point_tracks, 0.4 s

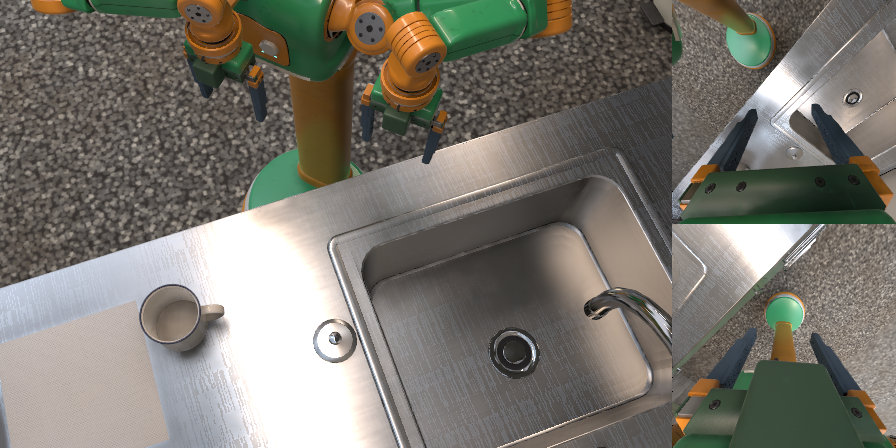R -150 -180 973, 0 36 93, -90 -41 16, 80. L 87 -114 941, 0 36 93, 92 37 -14, 80. Camera 1925, 0 -36 -93
0: (219.0, 50.9, 0.861)
1: (262.6, 113.0, 0.965)
2: (203.0, 87.2, 0.981)
10: (405.1, 97.0, 0.829)
11: (429.6, 155.2, 0.934)
12: (363.8, 130.5, 0.948)

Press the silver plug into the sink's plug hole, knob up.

0: (219.1, 50.9, 0.861)
1: (262.7, 113.1, 0.965)
2: (203.1, 87.3, 0.981)
10: (407.0, 114.7, 0.831)
11: (429.1, 164.8, 0.942)
12: (358.8, 161.6, 0.937)
